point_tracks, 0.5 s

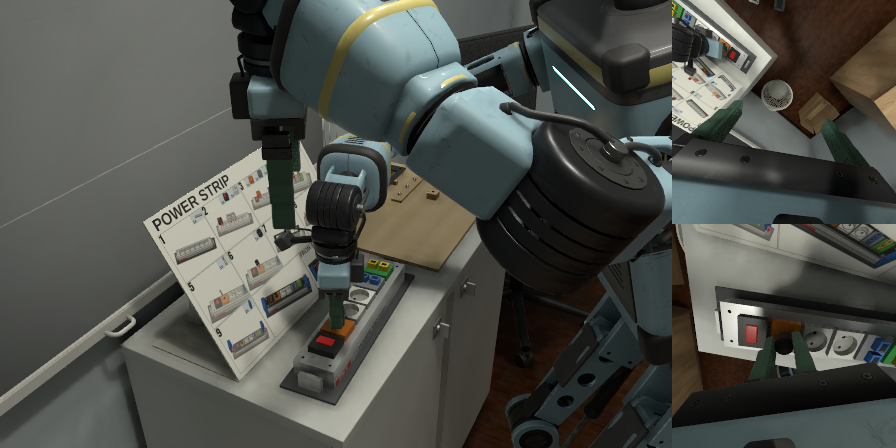R 1 152 1068, 2 86 50, 6 -51 86, 24. L -49 -38 644, 2 86 51, 1 51 -86, 110. Base. Camera 753, -2 -86 -51
0: (334.4, 253.6, 1.008)
1: (334.9, 322.5, 1.049)
2: (336.6, 306.0, 1.087)
10: (278.3, 67.2, 0.583)
11: (282.3, 217.5, 0.588)
12: (289.8, 157.3, 0.700)
base: (0.000, 0.000, 0.000)

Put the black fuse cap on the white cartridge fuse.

0: (334.5, 253.6, 1.009)
1: (331.0, 315.8, 1.066)
2: (341.9, 312.4, 1.073)
10: (278.3, 67.3, 0.583)
11: (282.3, 217.5, 0.589)
12: (289.8, 157.3, 0.700)
